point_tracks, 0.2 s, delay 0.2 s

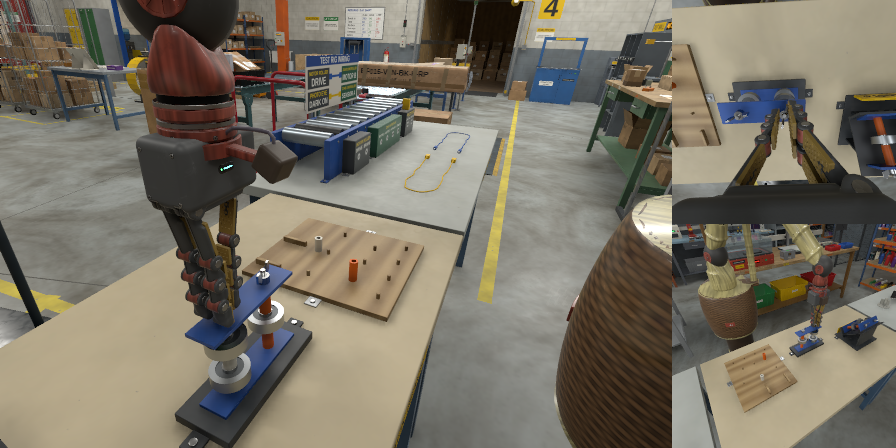R -123 79 390, -3 89 45, -43 40 -81, 13. Base. Camera 396, 3 -89 -45
0: (206.2, 193.1, 0.335)
1: (230.5, 288.6, 0.403)
2: (209.2, 306.1, 0.376)
base: (0.000, 0.000, 0.000)

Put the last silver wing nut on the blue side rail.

0: (206.5, 193.6, 0.337)
1: (234.7, 285.1, 0.411)
2: (205.1, 309.5, 0.373)
